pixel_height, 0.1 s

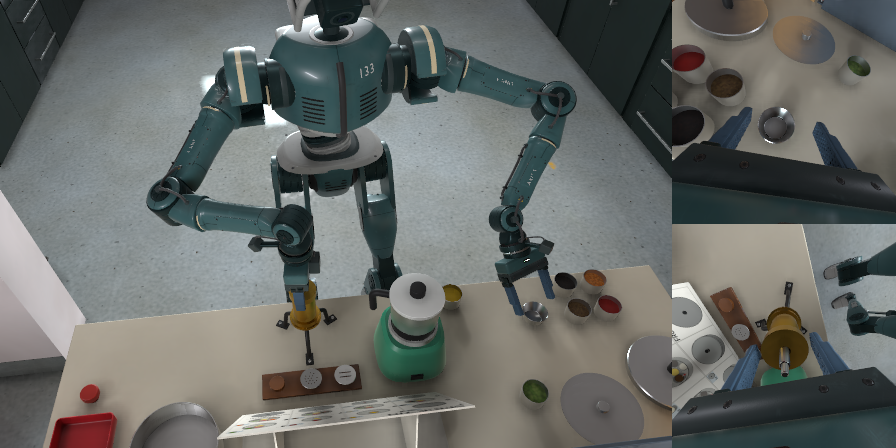R -97 927 679, 1 100 1, 1 -1 100, 69. L 441 1044 721, 33 71 -62, -88 0 -47, 86. Base. Camera 1107, -2 73 69, 100 2 0

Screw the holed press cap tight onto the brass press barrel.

R301289180501495500500 L533301062 B500500500
